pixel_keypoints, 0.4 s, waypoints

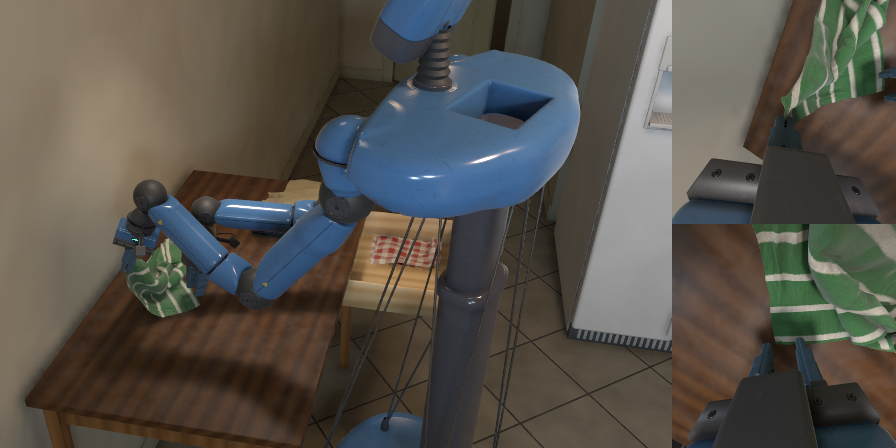R -368 166 1921, -19 89 42, -59 -44 67, 34. L -506 99 1769, -39 73 56, 92 30 25, 2. Base. Camera 2041, 3 -84 -54

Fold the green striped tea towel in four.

R361550504361616504353601504 L304506500296560499289558500 B500500500
